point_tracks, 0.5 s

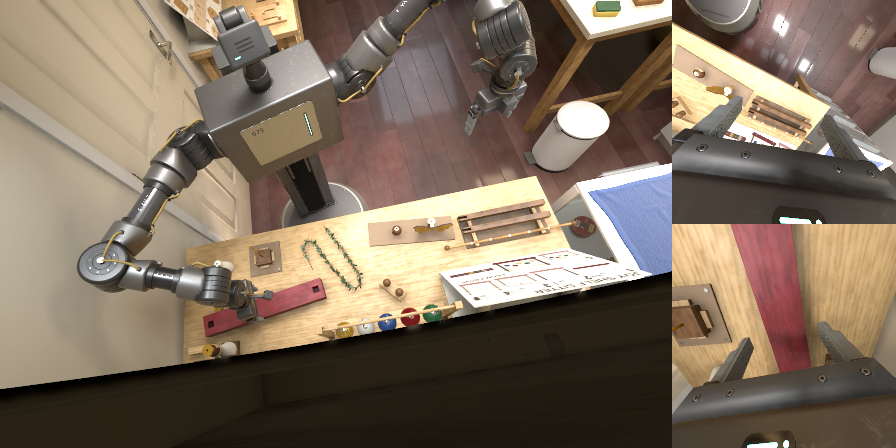R -258 262 1033, 14 37 92, 30 87 -40, 92. L 423 -287 883, 14 37 92, 91 -42 3, 110. Base. Camera 1104, -14 -37 -92
0: (240.8, 297.9, 0.923)
1: (252.5, 287.3, 1.055)
2: (259.4, 320.5, 1.011)
10: (501.8, 87.1, 0.773)
11: (507.6, 110.5, 0.886)
12: (466.1, 129.6, 0.881)
base: (0.000, 0.000, 0.000)

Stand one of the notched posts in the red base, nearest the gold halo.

0: (237.7, 296.3, 0.898)
1: (250.2, 285.5, 1.031)
2: (257.2, 319.5, 0.987)
10: (501.7, 87.0, 0.773)
11: (507.6, 110.5, 0.885)
12: (466.0, 129.6, 0.881)
